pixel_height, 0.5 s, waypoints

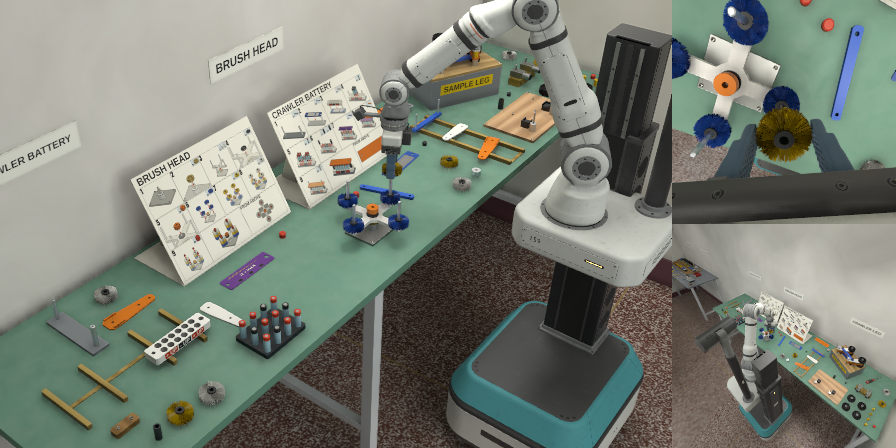R 142 1092 1787, 0 100 0, 16 0 99, 51. Base. Camera 1239, 0 58 82, 100 0 0

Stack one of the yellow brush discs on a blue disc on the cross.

R390169143499500500495
